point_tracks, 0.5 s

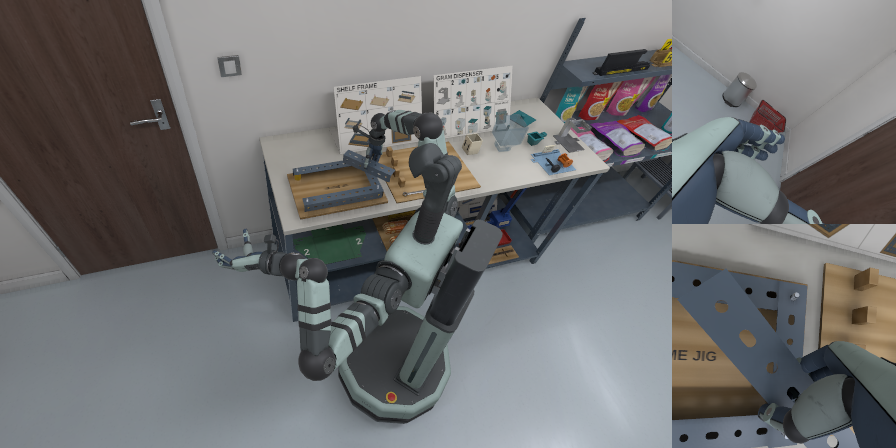R 126 -236 1667, -35 91 21, 34 -8 94, 5, tips 13 28 104, 18 45 103, 4 46 104, -10 43 102. L -286 52 1108, -57 -62 54, 78 -61 11, 81, tips 13 10 103, 18 -89 104, 3 -89 105, -11 -90 102. Base. Camera 2081, 4 -64 -77
0: (376.7, 137.6, 1.642)
1: (364.9, 165.4, 1.655)
2: (366.5, 165.7, 1.678)
3: (0.013, 0.028, 0.104)
4: (0.018, 0.045, 0.103)
5: (0.004, 0.046, 0.104)
6: (-0.010, 0.043, 0.102)
10: (250.0, 272.4, 1.043)
11: (245.0, 230.8, 1.114)
12: (215.2, 253.6, 1.103)
13: (0.013, 0.010, 0.103)
14: (0.018, -0.089, 0.104)
15: (0.003, -0.089, 0.105)
16: (-0.011, -0.090, 0.102)
base: (0.000, 0.000, 0.000)

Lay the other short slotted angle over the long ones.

0: (357.7, 141.3, 1.622)
1: (340.5, 166.2, 1.648)
2: (343.1, 166.9, 1.665)
3: (0.016, 0.056, 0.090)
4: (0.017, 0.037, 0.100)
5: (0.004, 0.039, 0.100)
6: (-0.010, 0.039, 0.100)
10: (250.0, 272.4, 1.043)
11: (244.9, 230.9, 1.114)
12: (215.1, 253.7, 1.103)
